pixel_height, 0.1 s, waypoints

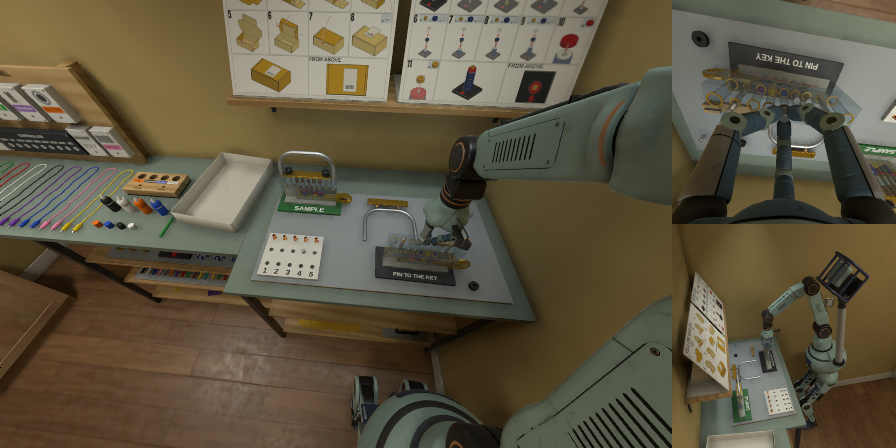R 246 490 322, 0 100 1, -89 0 46, 7, tips 0 -11 146, 10 6 146, -10 6 146. Base. Camera 665, 0 80 60, 100 0 0

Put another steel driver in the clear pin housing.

R429238173500499500493t500510495i488493493m512493493 B500500500
